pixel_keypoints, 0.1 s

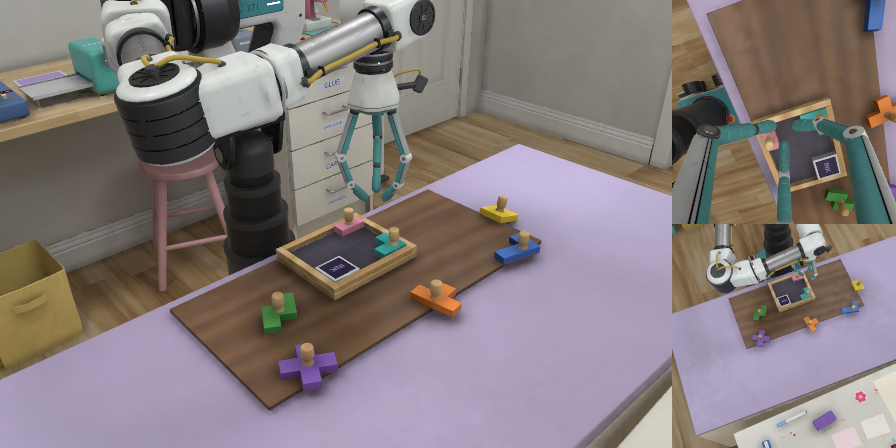R 65 -54 1056, 4 88 47, -14 47 -87, 25, tips 0 -19 199, 17 10 199, -17 10 199. Camera 590, -4 -86 -51

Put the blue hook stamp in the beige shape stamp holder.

R587355482586450482586467485t500499501i500500500m499501500
